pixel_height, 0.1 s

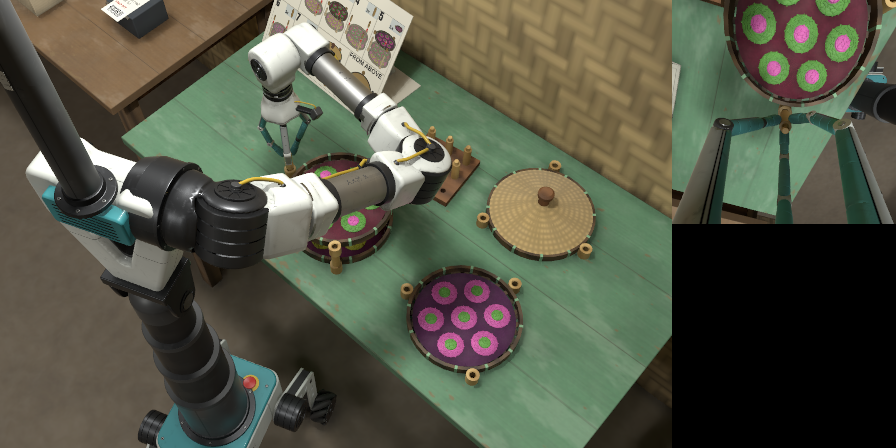R -172 1341 1047, 0 100 0, -79 0 -61, 12, tips 0 -11 199, 12 7 199, -11 7 199. Base. Camera 1494, -4 84 54, 100 5 0

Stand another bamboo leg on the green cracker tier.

R288155146500500500488t500511497i481492492m519490492
